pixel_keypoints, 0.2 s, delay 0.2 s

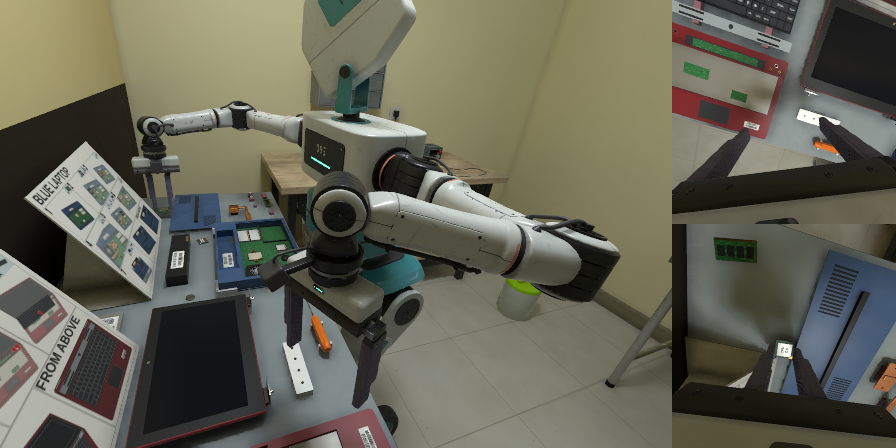R -582 -58 1062, -4 93 36, 88 -13 45, 34. L -17 208 467, -8 89 45, -73 -36 59, 128. Base. Camera 512, 9 -89 -45

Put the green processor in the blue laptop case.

R345413481343468484357466479 L494612501 B500500500
